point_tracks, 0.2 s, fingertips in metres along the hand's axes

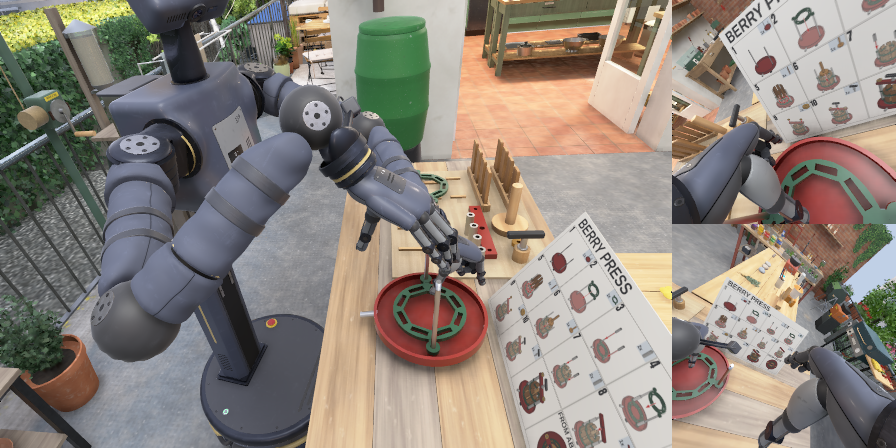R 94 34 542, 10 80 59, 96 9 -28, 96, tips 15 -12 123, 21 106 124, 4 106 125, -13 107 122, -28 104 102. L 269 132 838, 3 83 56, -97 15 -17, 70, tips 15 12 123, 16 -101 125, 6 -44 74, -10 -41 66, -22 -39 60. Base. Camera 745, -10 -80 -59
0: (402.4, 172.8, 0.470)
1: (361.6, 243.0, 0.558)
2: (444.5, 252.2, 0.525)
3 thumb: (0.015, -0.012, 0.123)
4 index: (0.021, 0.106, 0.124)
5 middle: (0.004, 0.106, 0.125)
6 ring: (-0.013, 0.107, 0.122)
7 little: (-0.028, 0.104, 0.102)
10: (467.3, 239.6, 0.771)
11: (439.4, 287.6, 0.831)
12: (477.2, 280.1, 0.846)
13 thumb: (0.015, 0.012, 0.123)
14 index: (0.016, -0.101, 0.125)
15 middle: (0.006, -0.044, 0.074)
16 ring: (-0.010, -0.041, 0.066)
17 little: (-0.022, -0.039, 0.060)
base: (0.000, 0.000, 0.000)

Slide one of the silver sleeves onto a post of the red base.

0: (402.4, 172.7, 0.470)
1: (361.6, 242.9, 0.558)
2: (444.5, 252.1, 0.525)
10: (469.1, 232.7, 0.766)
11: (440.8, 281.3, 0.826)
12: (479.1, 274.2, 0.841)
14 index: (0.016, -0.106, 0.123)
15 middle: (0.006, -0.044, 0.075)
17 little: (-0.021, -0.039, 0.059)
